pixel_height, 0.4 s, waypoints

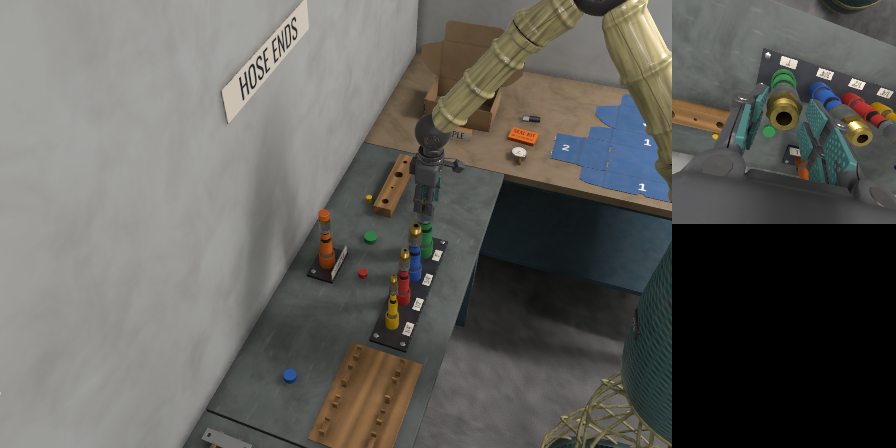R 194 1175 1207, 0 100 -1, -39 -1 -92, 47. Base. Camera 1388, -3 72 69, 100 4 0

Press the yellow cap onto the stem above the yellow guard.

R424191238500500499495 B500500500
